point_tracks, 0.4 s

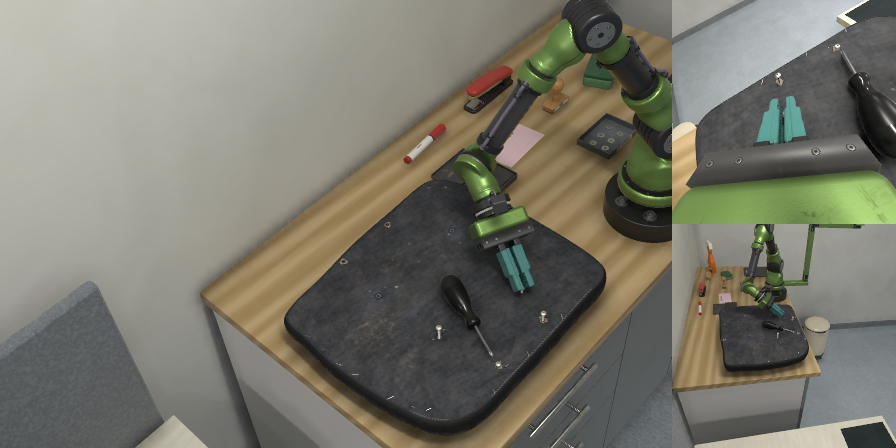R 317 100 1481, 35 93 -14, -93 32 -16, 9. Camera 1271, -11 -69 -72
0: (494.8, 216.3, 1.498)
1: (528.6, 278.5, 1.483)
2: (513.2, 284.2, 1.479)

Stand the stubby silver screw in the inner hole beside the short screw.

0: (492.9, 204.3, 1.495)
1: (524.3, 267.5, 1.479)
2: (513.6, 271.4, 1.476)
